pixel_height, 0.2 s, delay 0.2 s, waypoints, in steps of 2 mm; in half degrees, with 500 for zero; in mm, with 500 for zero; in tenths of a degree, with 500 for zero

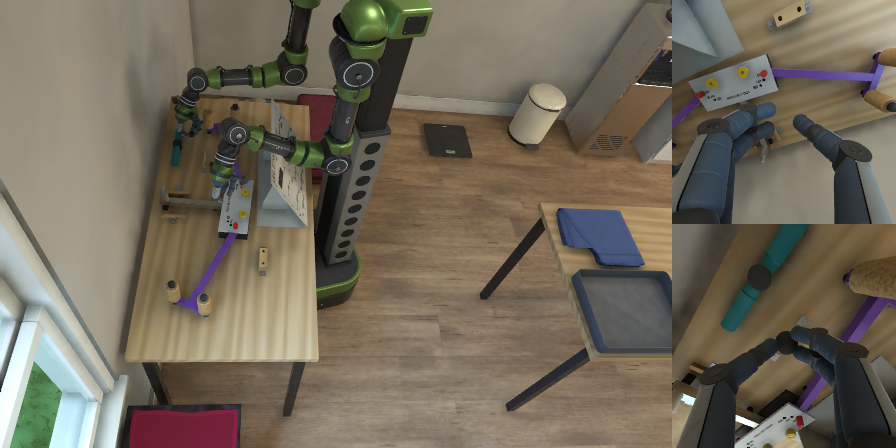R -346 1520 1456, 5 100 5, 67 -7 74, 13, tips 0 -14 145, 12 16 147, -12 17 146. L -163 1348 1034, 0 100 1, -39 1 -92, 18, tips 0 18 145, 12 -17 146, -12 -17 147. Base. Camera 2446, 12 81 58, 99 -15 0

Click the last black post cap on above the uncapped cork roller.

R203105483499499502487t500512496i500488496m500490496 L223194549500500500499t500500500i500500500m500500500 B500500500
